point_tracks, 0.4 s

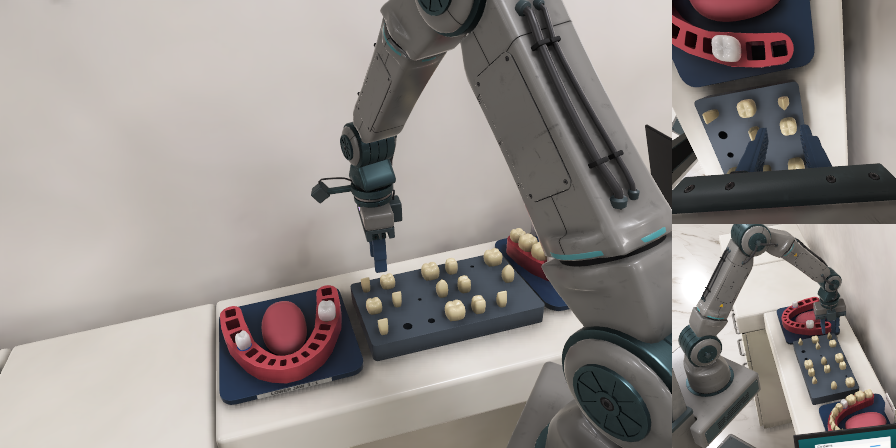R 76 60 890, 11 85 52, -10 -51 85, 39. Base. Camera 627, -11 -85 -52
0: (372.2, 198.0, 0.828)
1: (380.2, 266.1, 0.865)
2: (374.4, 247.4, 0.915)
base: (0.000, 0.000, 0.000)

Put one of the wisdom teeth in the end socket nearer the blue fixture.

0: (379.8, 196.3, 0.834)
1: (388.8, 263.7, 0.871)
2: (379.8, 245.8, 0.921)
